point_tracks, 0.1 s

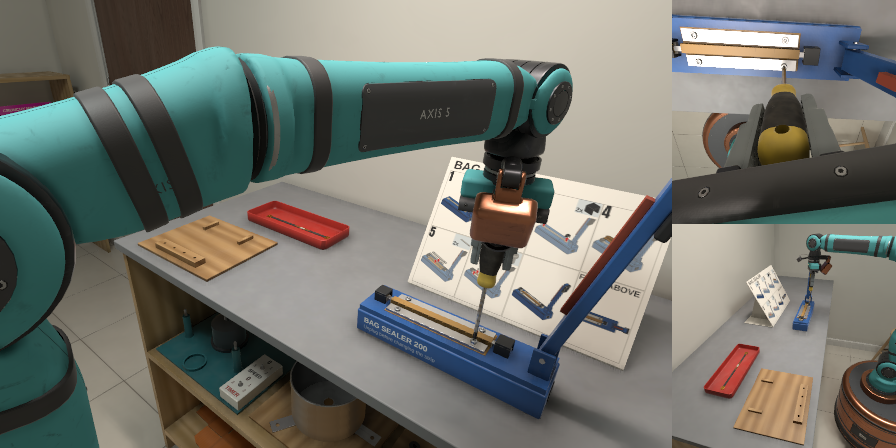R 225 48 600, -2 90 43, 93 18 -33, 33. Base. Camera 518, 2 -91 -42
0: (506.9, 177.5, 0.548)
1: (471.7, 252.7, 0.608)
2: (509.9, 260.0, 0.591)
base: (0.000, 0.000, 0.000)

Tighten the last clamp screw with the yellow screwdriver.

0: (507.0, 178.5, 0.549)
1: (477.1, 258.5, 0.596)
2: (503.5, 255.5, 0.606)
